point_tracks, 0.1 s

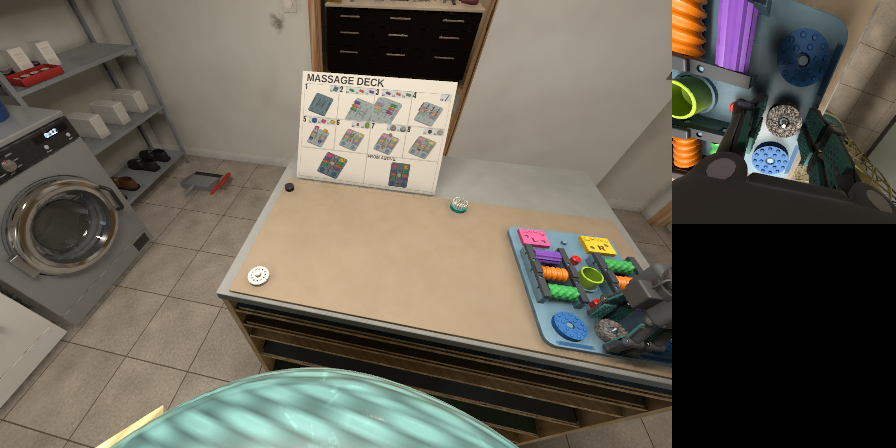R 504 189 501, 0 68 73, -18 72 -67, 51. Camera 540, 0 -69 -73
0: (674.5, 295.1, 0.414)
1: (606.1, 309.7, 0.525)
2: (625.8, 348.2, 0.477)

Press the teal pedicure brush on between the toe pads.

0: (684.6, 287.7, 0.401)
1: (612.5, 304.3, 0.513)
2: (633.4, 343.3, 0.465)
